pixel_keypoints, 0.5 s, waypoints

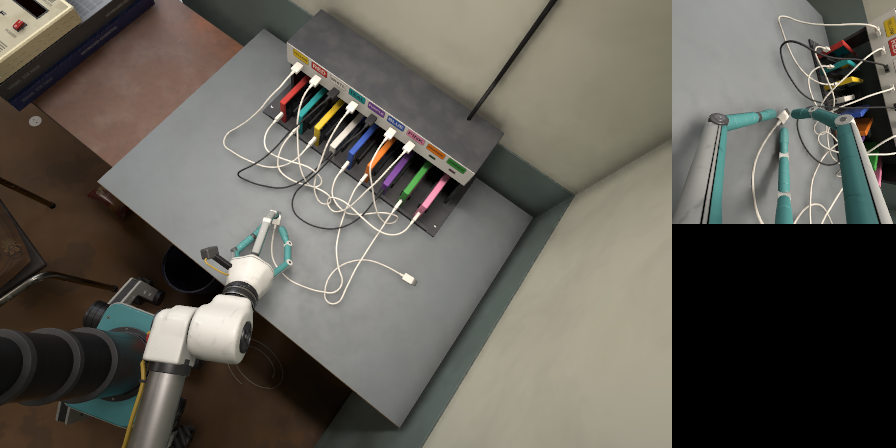R -129 2 854, 14 -56 82, 94 -19 -29, 27, tips 0 -20 200, 17 10 200, -17 10 200. Base. Camera 841, 8 -31 -95

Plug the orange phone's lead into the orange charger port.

R426539508431491507447484511t500505499i494497498m507496498 B500500500
